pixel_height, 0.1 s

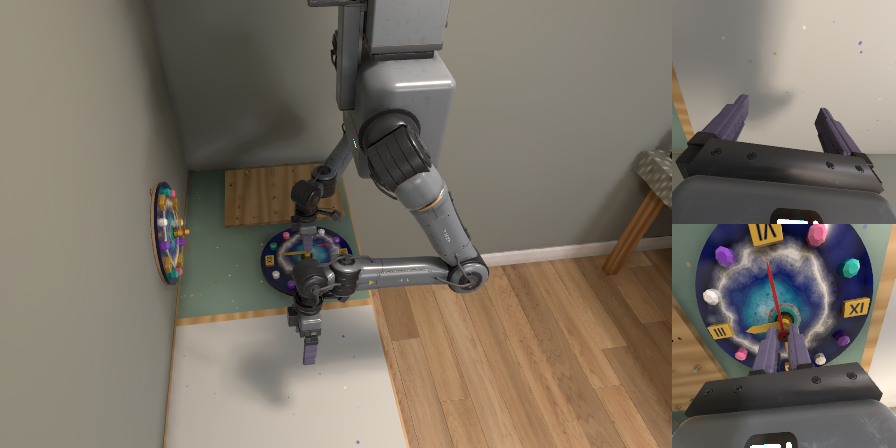R -61 1145 1042, 0 100 0, 15 0 -99, 17. L -48 1062 638, -6 98 -19, 22 -18 -96, 94. Base. Camera 1233, 2 71 70, 100 -3 0

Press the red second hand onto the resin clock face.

R306244082500501500483 L304342171
